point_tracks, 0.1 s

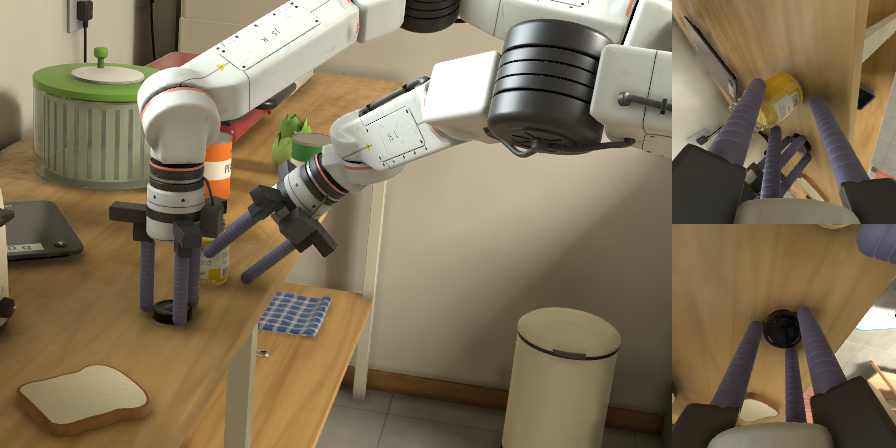R -200 100 1371, -8 94 33, 61 -22 76, 49. L -140 39 1473, -74 56 37, 63 77 9, 61. Camera 573, 8 -94 -33
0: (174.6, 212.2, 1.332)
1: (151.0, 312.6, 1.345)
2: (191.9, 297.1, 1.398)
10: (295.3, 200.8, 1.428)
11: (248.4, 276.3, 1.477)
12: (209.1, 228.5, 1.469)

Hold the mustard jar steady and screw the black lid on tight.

0: (175.0, 203.8, 1.330)
1: (152.2, 304.1, 1.344)
2: (191.5, 289.6, 1.395)
10: (295.4, 201.5, 1.429)
11: (247.4, 275.5, 1.477)
12: (210.3, 230.3, 1.470)
